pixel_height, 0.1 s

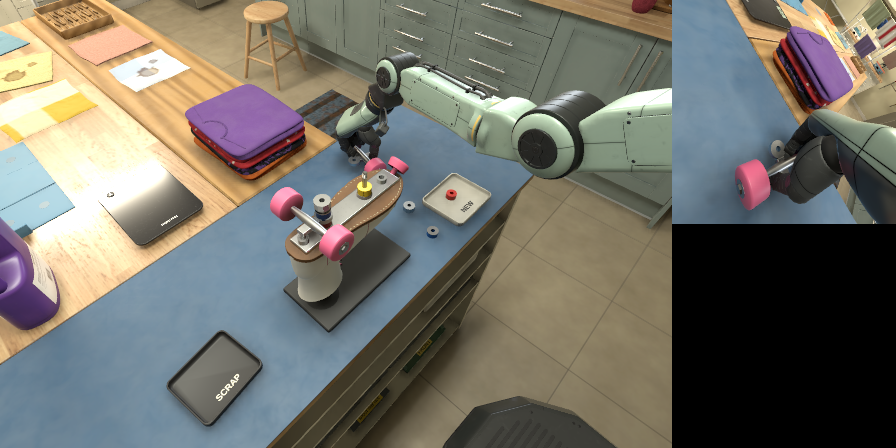R 49 672 785, 25 97 7, -89 20 42, 8, tips 20 37 148, 22 73 149, 8 54 76, -13 52 67. Camera 704, -2 76 64, 100 3 0

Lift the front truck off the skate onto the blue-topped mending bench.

R363157025500500500492t500503499i500496499m500500500r500500500
